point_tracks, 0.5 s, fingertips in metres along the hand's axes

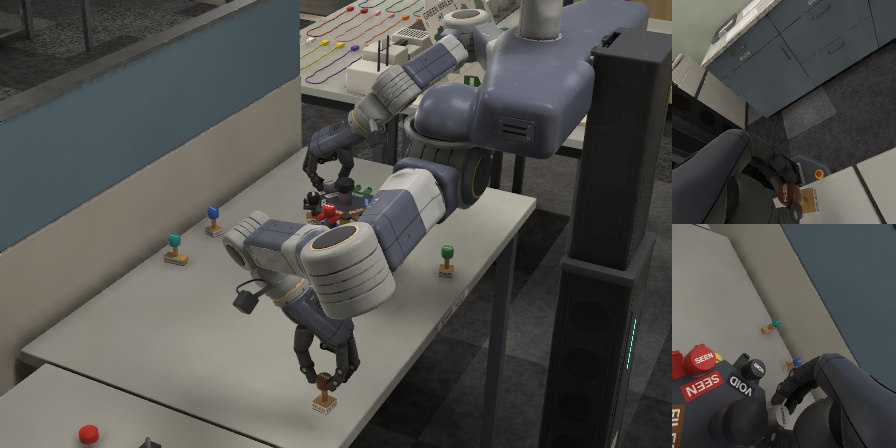R -13 -78 1898, -2 76 65, -100 -7 4, 17, tips 15 31 124, 24 63 125, 6 62 125, -10 43 56, -22 42 51. L -17 230 1495, -1 88 47, -95 -15 27, 17, tips 15 -29 124, 24 -61 125, 6 -62 125, -10 -40 58, -21 -40 52. Base. Camera 1005, 1 -88 -47
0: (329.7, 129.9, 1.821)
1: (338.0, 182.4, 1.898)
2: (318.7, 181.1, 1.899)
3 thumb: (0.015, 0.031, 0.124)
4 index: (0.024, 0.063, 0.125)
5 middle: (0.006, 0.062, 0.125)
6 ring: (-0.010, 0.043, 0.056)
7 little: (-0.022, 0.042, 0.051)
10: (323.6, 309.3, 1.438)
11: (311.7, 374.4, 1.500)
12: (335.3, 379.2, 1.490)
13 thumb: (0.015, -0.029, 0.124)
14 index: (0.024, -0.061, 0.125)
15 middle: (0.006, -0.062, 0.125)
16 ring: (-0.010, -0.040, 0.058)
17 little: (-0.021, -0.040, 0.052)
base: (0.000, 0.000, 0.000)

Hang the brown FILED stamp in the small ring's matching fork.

0: (330.0, 124.7, 1.821)
1: (340.8, 177.5, 1.898)
2: (316.7, 176.0, 1.900)
3 thumb: (0.015, 0.026, 0.124)
4 index: (0.024, 0.068, 0.125)
5 middle: (0.006, 0.067, 0.125)
7 little: (-0.021, 0.041, 0.052)
10: (339.3, 265.9, 1.499)
11: (331.5, 332.1, 1.556)
12: (346.0, 332.4, 1.556)
13 thumb: (0.016, -0.041, 0.121)
14 index: (0.023, -0.057, 0.124)
15 middle: (0.006, -0.056, 0.123)
16 ring: (-0.010, -0.042, 0.056)
17 little: (-0.021, -0.042, 0.051)
